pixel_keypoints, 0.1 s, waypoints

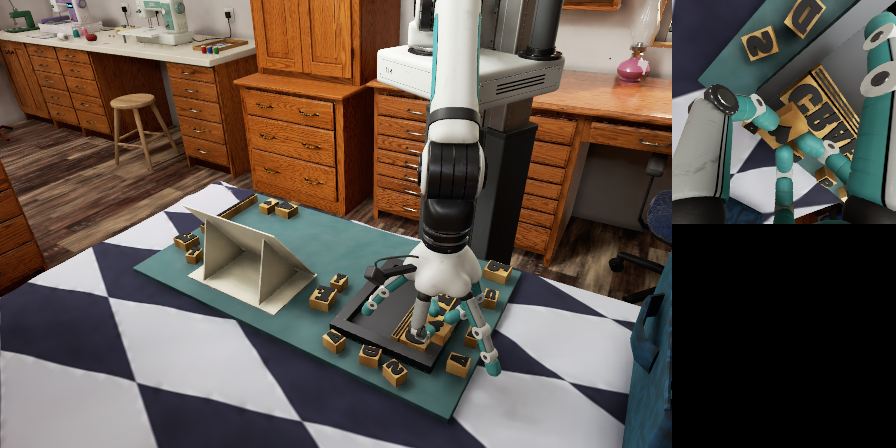R 149 152 693, 3 86 51, 61 -42 67, 27, tips 0 -21 133, 100 -33 139, 13 18 132, -12 18 132, -100 -33 139. Base. Camera 567, -4 -86 -52

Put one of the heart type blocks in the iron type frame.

R591491638580592633592573622t500502498i500500500m499498499r501498499l501500501
